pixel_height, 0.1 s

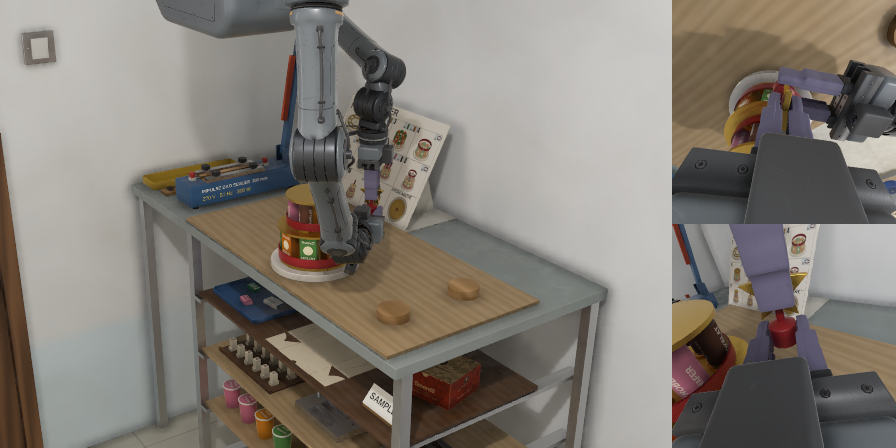R 87 775 1956, 25 0 97, 97 0 -25, 27. L 87 728 1957, 1 100 0, -24 1 -97, 10. Base. Camera 935, 0 38 92, 100 -1 0

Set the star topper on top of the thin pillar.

R370211160500500500518 L371192206500500500498
